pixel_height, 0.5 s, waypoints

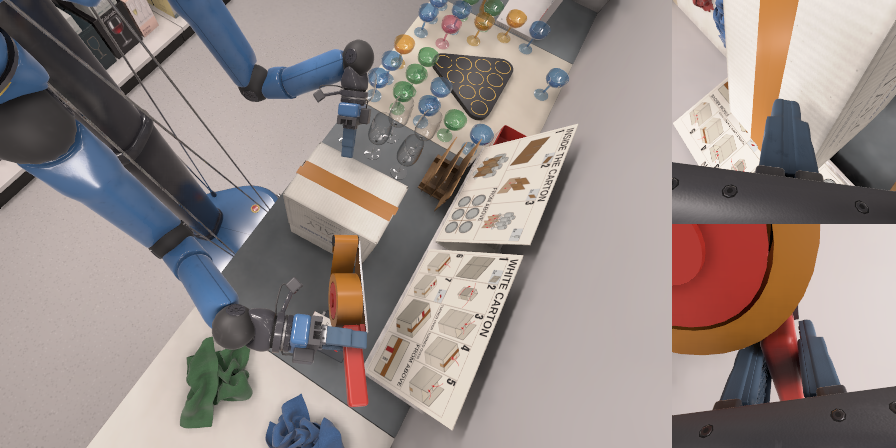R 86 617 -18, 99 7 -12, 9 -97 23, 26. L 85 731 448, -5 67 -74, 34 71 62, 0. Base. Camera 1105, 7 94 32, 100 -7 0

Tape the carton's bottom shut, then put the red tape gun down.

R356340490501500500474 L346151374 B500500500
